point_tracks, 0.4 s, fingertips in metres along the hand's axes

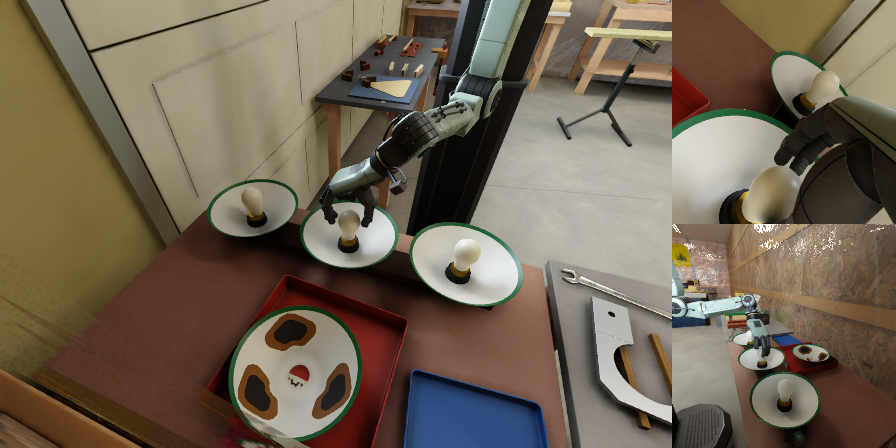R 31 -14 756, 2 72 69, -96 -18 21, 62, tips 19 16 149, 31 96 150, 8 97 150, -13 48 80. Base. Camera 1460, -1 -73 -69
0: (348.2, 177.5, 0.673)
1: (363.8, 220.4, 0.747)
2: (331.8, 214.6, 0.765)
3 thumb: (0.019, 0.016, 0.149)
4 index: (0.031, 0.096, 0.150)
5 middle: (0.008, 0.097, 0.150)
6 ring: (-0.013, 0.048, 0.080)
base: (0.000, 0.000, 0.000)

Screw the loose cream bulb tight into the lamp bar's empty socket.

0: (349.0, 177.5, 0.674)
1: (363.5, 214.8, 0.764)
2: (331.8, 220.5, 0.749)
5 middle: (0.008, 0.096, 0.150)
